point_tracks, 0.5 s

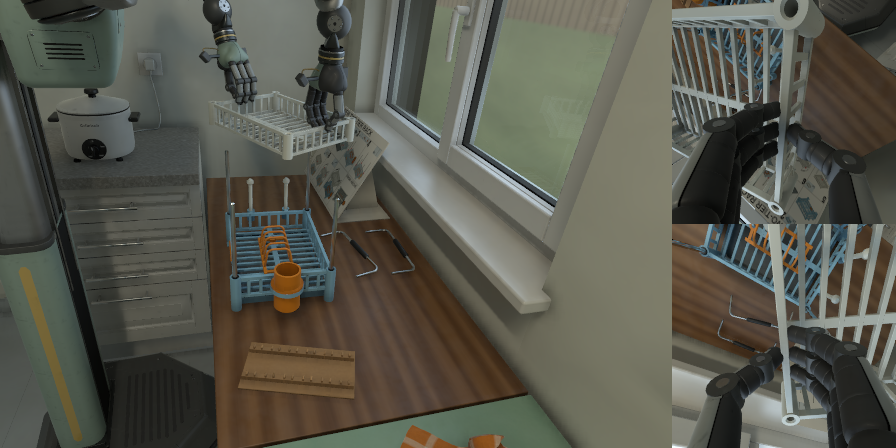R -26 -246 1087, -9 85 53, -73 -42 54, 2, tips 0 -9 145, 23 11 146, 0 11 146, -23 11 147. L -265 -356 1242, 24 94 22, -69 0 72, 3, tips 0 11 144, 23 -10 146, 0 -9 147, -23 -10 146. Base. Camera 689, 8 -87 -49
0: (328.7, 73.4, 1.024)
1: (327.9, 124.6, 1.081)
2: (321.4, 121.9, 1.094)
3: (0.000, -0.009, 0.145)
4: (0.023, 0.011, 0.146)
5: (0.000, 0.011, 0.146)
6: (-0.023, 0.011, 0.147)
10: (228.7, 52.7, 1.215)
11: (238.9, 97.5, 1.251)
12: (243.4, 95.7, 1.234)
13: (0.000, 0.011, 0.144)
14: (0.023, -0.010, 0.146)
15: (0.000, -0.009, 0.147)
16: (-0.023, -0.010, 0.146)
base: (0.000, 0.000, 0.000)

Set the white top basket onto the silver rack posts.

0: (323.4, 79.1, 0.929)
1: (321.8, 134.9, 0.985)
2: (316.9, 132.0, 0.999)
3: (0.000, 0.011, 0.134)
4: (0.023, 0.000, 0.142)
5: (0.000, 0.001, 0.142)
6: (-0.023, -0.003, 0.141)
10: (239.1, 54.2, 1.165)
11: (247.3, 101.1, 1.193)
12: (250.3, 99.7, 1.177)
13: (0.000, -0.008, 0.134)
14: (0.023, 0.000, 0.142)
15: (0.000, 0.003, 0.142)
16: (-0.023, 0.001, 0.142)
